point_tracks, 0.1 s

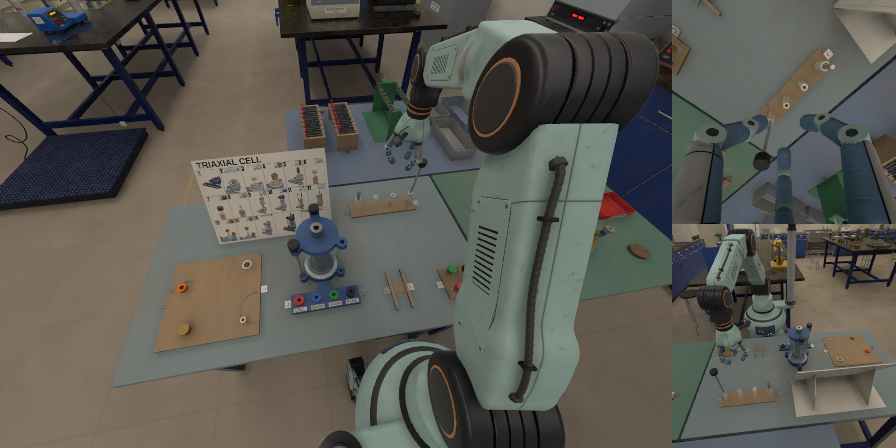R 208 -197 696, -1 57 82, -37 -76 53, 43, tips 0 -29 146, 26 15 146, -26 15 146. Base. Camera 718, 0 -57 -82
0: (413.3, 123.4, 0.598)
1: (407.4, 166.0, 0.680)
2: (396.6, 153.5, 0.713)
3: (0.000, -0.029, 0.146)
4: (0.026, 0.015, 0.146)
5: (-0.026, 0.015, 0.146)
base: (0.000, 0.000, 0.000)

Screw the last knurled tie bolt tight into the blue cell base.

0: (426.1, 119.4, 0.615)
1: (421.8, 159.8, 0.701)
2: (404.9, 150.7, 0.726)
5: (-0.027, 0.015, 0.146)
